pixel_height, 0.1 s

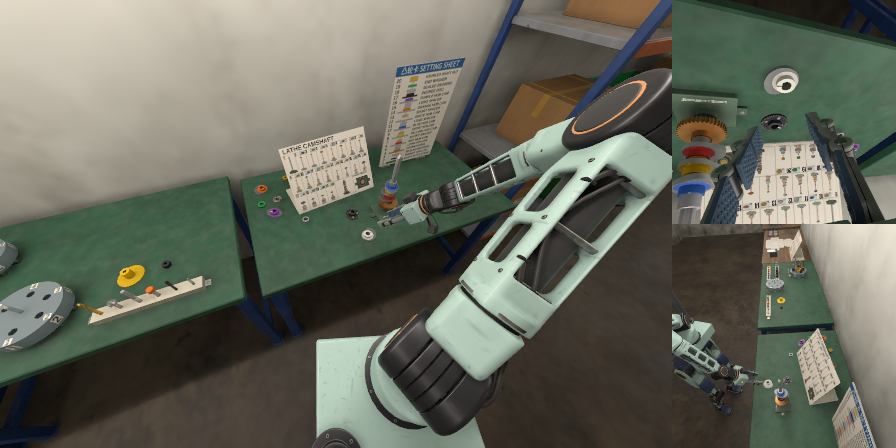R 195 645 545, -44 81 39, -65 0 -76, 56. Base. Camera 803, 0 78 63, 100 0 0

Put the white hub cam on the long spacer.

R378223119499500499500
